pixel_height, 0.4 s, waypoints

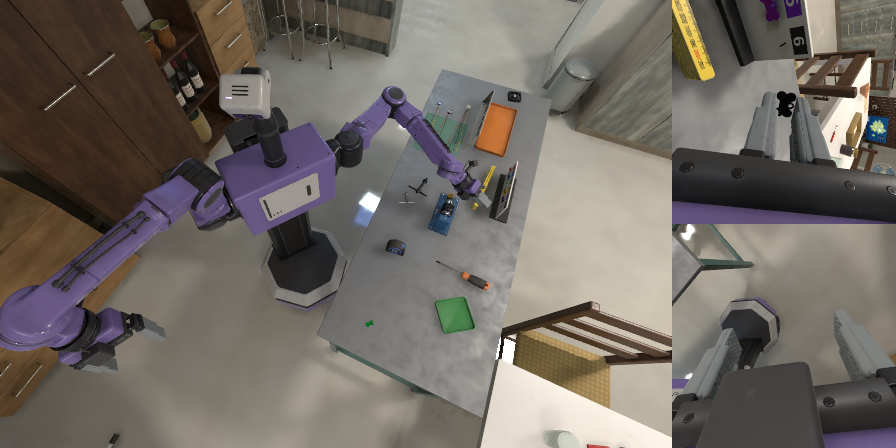R -412 661 53, 17 98 -13, -82 7 -56, 94. L 558 1006 598, 75 56 -36, 29 -76 -58, 18. Base. Camera 1119, -1 89 45, 100 1 0

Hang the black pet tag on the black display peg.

R134348458 L489201086463490494499 B500500500
